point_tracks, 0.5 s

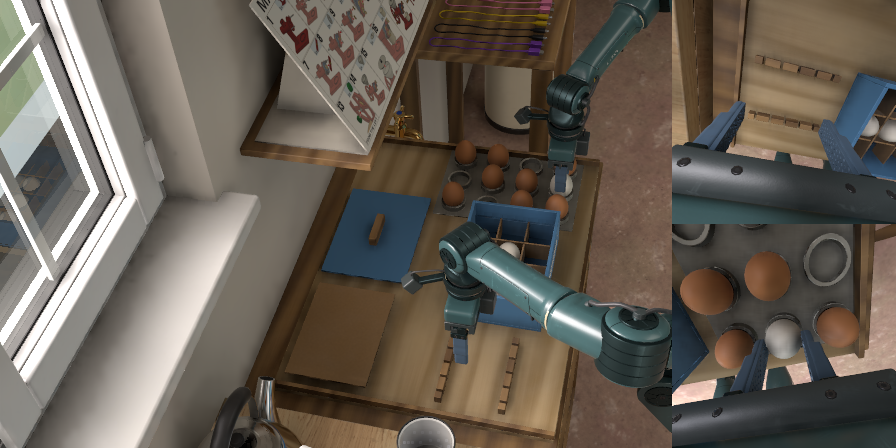R 444 -91 1917, 12 69 72, 29 -72 64, 40. L 214 178 1587, 11 69 72, 28 -71 64, 86. Base. Camera 1428, -11 -68 -72
0: (564.2, 130.4, 1.830)
1: (559.0, 186.9, 1.898)
2: (563.1, 166.2, 1.935)
10: (465.1, 284.9, 1.501)
11: (472.7, 307.1, 1.621)
12: (459.9, 358.5, 1.553)
base: (0.000, 0.000, 0.000)

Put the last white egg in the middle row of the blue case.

0: (563.6, 104.3, 1.776)
1: (558.1, 163.1, 1.844)
2: (562.3, 142.9, 1.881)
